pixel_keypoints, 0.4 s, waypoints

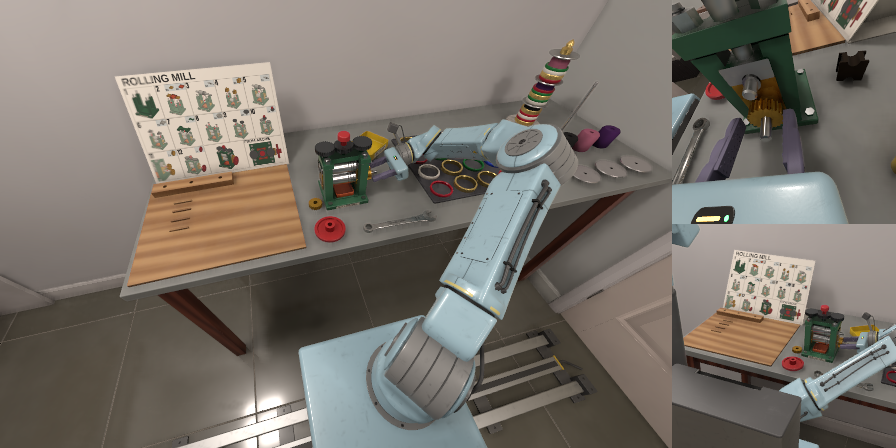R 104 -171 769, -94 35 5, -25 -75 61, 45. Base. Camera 557, 0 -63 -78

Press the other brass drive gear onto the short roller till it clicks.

R585386479552424487543402495 B500500500
